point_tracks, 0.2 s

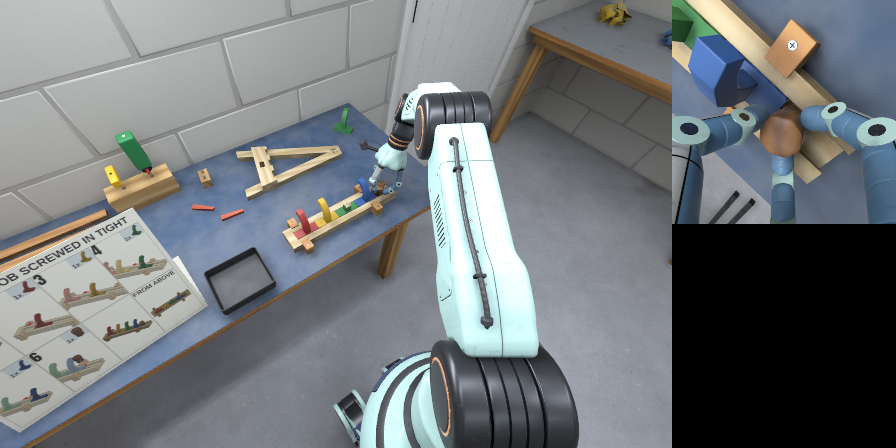R 135 -115 954, -26 73 63, 69 -32 65, 28, tips 0 -22 146, 18 12 146, -20 10 146. Base. Camera 760, 0 -58 -82
0: (392.0, 153.5, 0.878)
1: (373.1, 188.6, 0.938)
2: (382.2, 185.0, 0.970)
3: (0.000, -0.022, 0.146)
4: (0.018, 0.012, 0.146)
5: (-0.020, 0.010, 0.146)
base: (0.000, 0.000, 0.000)

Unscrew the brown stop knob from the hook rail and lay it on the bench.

0: (384.9, 151.1, 0.884)
1: (375.7, 189.1, 0.941)
2: (377.8, 184.4, 0.967)
3: (0.000, -0.011, 0.141)
4: (0.006, 0.002, 0.139)
5: (-0.004, 0.004, 0.139)
